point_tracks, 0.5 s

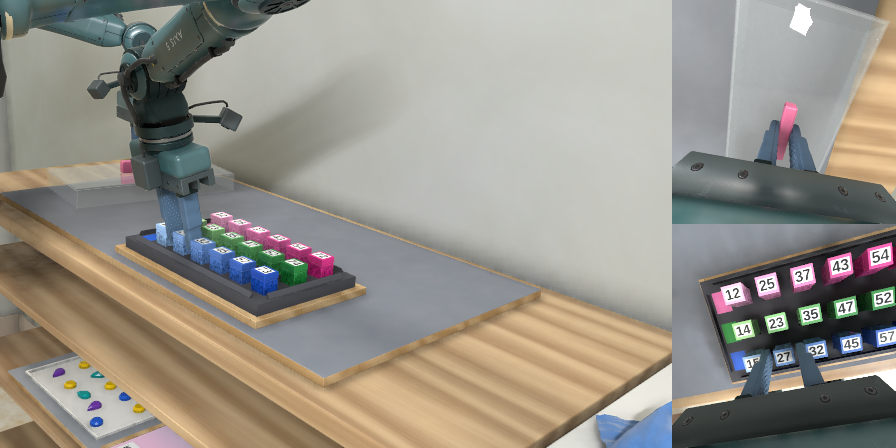R -192 12 958, 8 91 42, 69 25 -68, 34. L -338 -105 1316, -7 96 29, -60 -27 75, 15. Base. Camera 358, 6 -96 -29
0: (166.5, 142.9, 0.908)
1: (171.7, 227.5, 0.976)
2: (195.2, 238.3, 0.940)
10: (140.6, 93.3, 1.282)
11: (137.1, 160.4, 1.329)
12: (145.2, 164.6, 1.303)
base: (0.000, 0.000, 0.000)

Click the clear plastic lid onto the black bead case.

0: (166.5, 134.5, 0.905)
1: (171.6, 220.0, 0.973)
2: (195.2, 230.5, 0.936)
10: (140.5, 87.9, 1.279)
11: (138.7, 156.3, 1.321)
12: (143.4, 158.6, 1.306)
